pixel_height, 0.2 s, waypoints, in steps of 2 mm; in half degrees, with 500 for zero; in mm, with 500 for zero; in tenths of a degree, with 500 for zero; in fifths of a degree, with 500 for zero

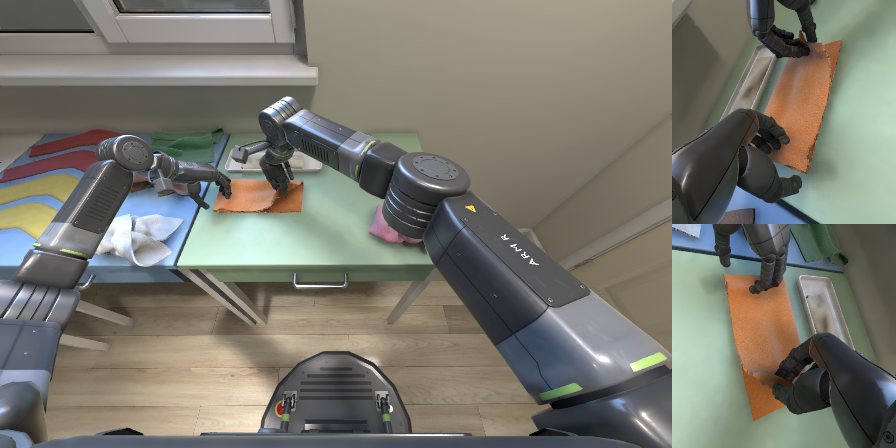R -147 477 452, 19 96 -19, -68 27 68, 4, tips 15 38 124, 20 57 125, 4 57 124, -13 54 122, -28 55 109. L -335 503 438, -3 100 -3, -71 -4 -71, 45, tips 15 -17 125, 21 -77 126, 4 -78 126, -13 -78 122, -27 -80 110. Base. Head 0 48. Camera 1291, 0 82 58, 100 0 0

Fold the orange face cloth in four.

R281188409497500497496t500509497i501495499m500498499r500499500l500501500 L215198394500500500501t500500500i500500500m500500500r500500500l500500500 B500500500 E501500
